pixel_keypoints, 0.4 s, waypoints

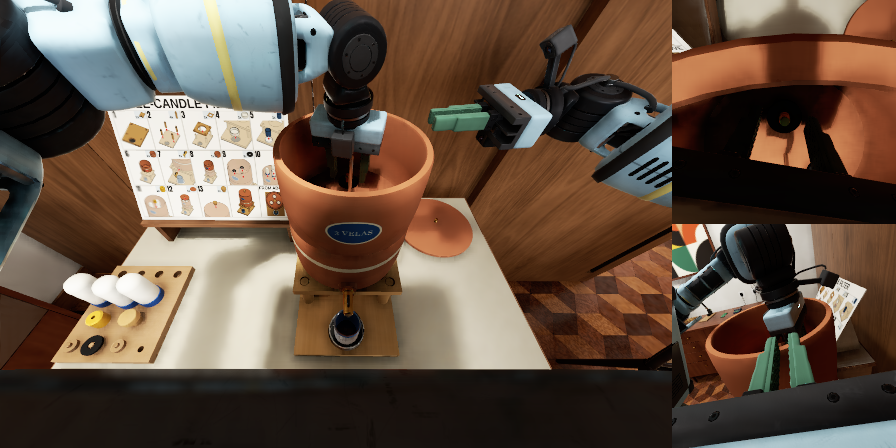R 157 -159 341, -100 6 3, -2 -77 63, 11. L 24 -100 439, 4 52 85, 96 20 -17, 48. Base. Head 0 51. Camera 557, 0 -63 -78

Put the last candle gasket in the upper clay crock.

R683334498 L482189156515350233471337259 B500500500
